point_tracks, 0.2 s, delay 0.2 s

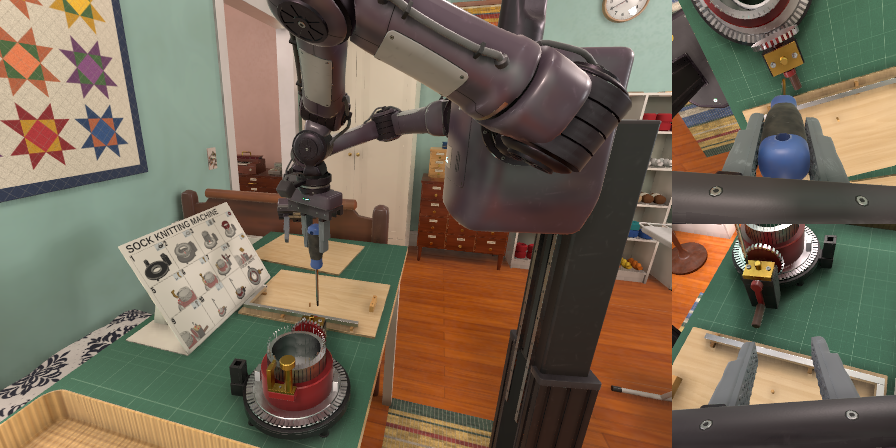R -110 37 952, 4 85 -52, -100 1 -6, 44. L -43 42 733, 0 92 38, -78 -24 57, 33. Base. Camera 560, 0 -95 -32
0: (296.6, 201.2, 1.015)
1: (307.3, 236.1, 0.954)
2: (284.3, 236.4, 0.950)
10: (313.6, 188.9, 0.687)
11: (306.2, 239.3, 0.748)
12: (324.5, 245.9, 0.718)
base: (0.000, 0.000, 0.000)

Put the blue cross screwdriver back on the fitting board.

0: (296.4, 201.4, 1.016)
1: (307.0, 236.3, 0.955)
2: (284.0, 236.6, 0.951)
10: (300.5, 202.0, 0.728)
11: (299.0, 242.5, 0.806)
12: (306.8, 244.6, 0.801)
